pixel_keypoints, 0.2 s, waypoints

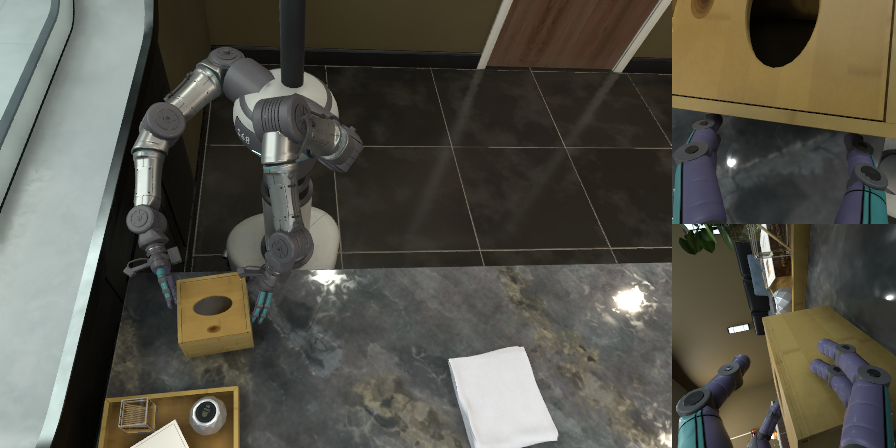R -325 148 936, 38 89 -27, -14 34 93, 43, tips 0 -29 96, 8 28 97, -8 23 96. L -168 152 966, -50 67 55, -27 -72 64, 83, tips 0 48 97, 8 -47 98, -8 -49 97. Camera 968, 8 -56 -83

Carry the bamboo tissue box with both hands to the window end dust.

R313522499326598494334609505t500497500i500504500m500515501 L452549498422576496430635500t500499501i500506502m500500500
